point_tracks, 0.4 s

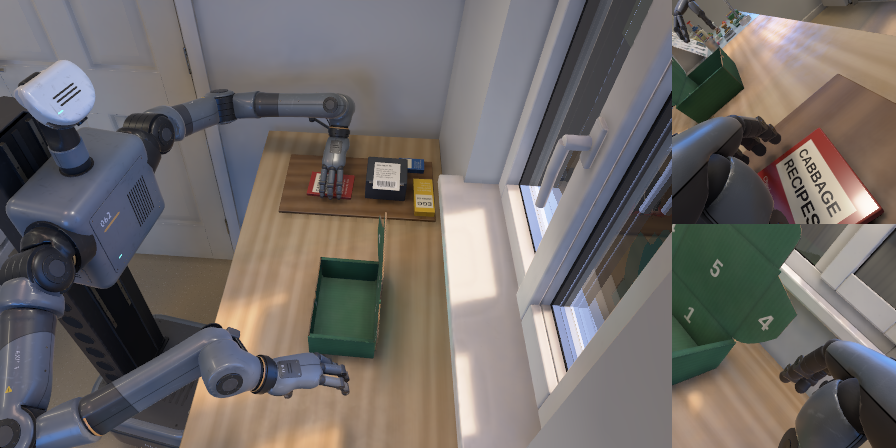R -43 312 983, 24 61 75, 94 -33 -3, 94, tips 17 -8 123, 29 101 125, 6 102 124, -18 102 121. L -17 -135 1533, -1 67 74, 14 -73 66, 96, tips 17 24 117, 30 -118 116, 6 -120 117, -19 -119 114. Base. Camera 1896, 0 -67 -74
0: (294.5, 357.2, 0.893)
1: (285.8, 392.0, 0.985)
2: (340.4, 373.1, 0.981)
3: (0.017, -0.008, 0.123)
4: (0.029, 0.101, 0.125)
5: (0.006, 0.102, 0.124)
6: (-0.018, 0.102, 0.121)
10: (329.3, 148.2, 1.444)
11: (332.0, 166.3, 1.572)
12: (326.5, 192.1, 1.495)
13: (0.017, 0.024, 0.117)
14: (0.030, -0.118, 0.116)
15: (0.006, -0.120, 0.117)
16: (-0.019, -0.119, 0.114)
base: (0.000, 0.000, 0.000)

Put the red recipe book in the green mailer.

0: (294.5, 357.2, 0.893)
1: (285.8, 392.0, 0.985)
2: (340.4, 373.2, 0.981)
3: (0.017, -0.009, 0.124)
10: (329.4, 150.8, 1.451)
11: (332.1, 168.7, 1.579)
12: (326.7, 194.5, 1.502)
13: (0.017, 0.025, 0.116)
14: (0.031, -0.118, 0.115)
15: (0.006, -0.119, 0.117)
